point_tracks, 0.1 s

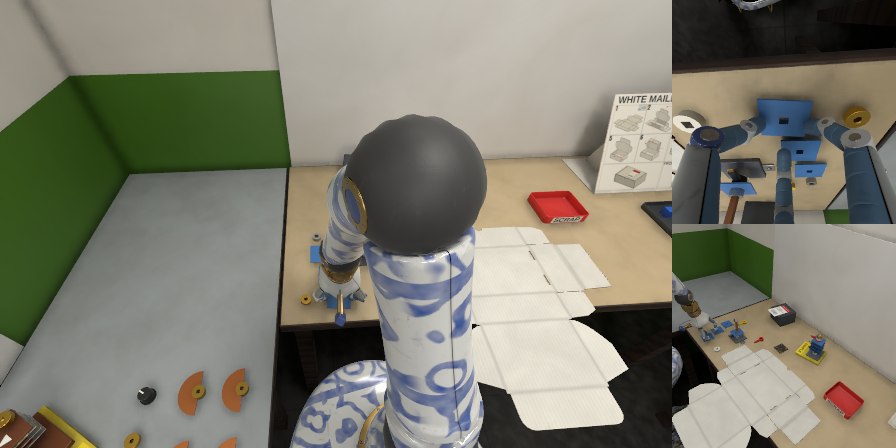R 8 157 763, 0 44 90, -87 -45 22, 43, tips 0 -32 146, 26 19 147, -21 13 145. Base. Head -15 47. Camera 691, 0 -68 -73
0: (338.9, 273.3, 0.655)
1: (349.8, 294.6, 0.756)
2: (326.9, 281.7, 0.770)
3: (0.000, -0.032, 0.146)
4: (0.026, 0.019, 0.147)
5: (-0.021, 0.013, 0.145)
base: (0.000, 0.000, 0.000)
head: (-0.258, 0.822)

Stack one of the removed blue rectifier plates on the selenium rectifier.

0: (338.9, 270.9, 0.649)
1: (346.8, 291.0, 0.751)
2: (329.8, 281.4, 0.762)
3: (0.000, -0.024, 0.144)
4: (0.018, 0.011, 0.143)
5: (-0.020, 0.011, 0.144)
